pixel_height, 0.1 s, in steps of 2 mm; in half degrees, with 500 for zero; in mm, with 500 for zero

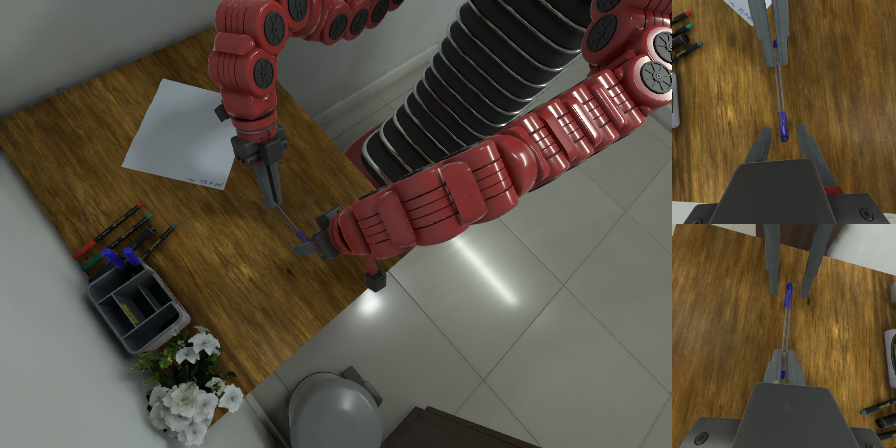R -27 597 265, 19 87 -45, -75 -17 -64, 6. L 42 600 184, -34 93 15, 75 17 63, 35. Camera 1400, 14 93 35, 99 -15 0

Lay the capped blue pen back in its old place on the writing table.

R271198401502504499494 L313243406
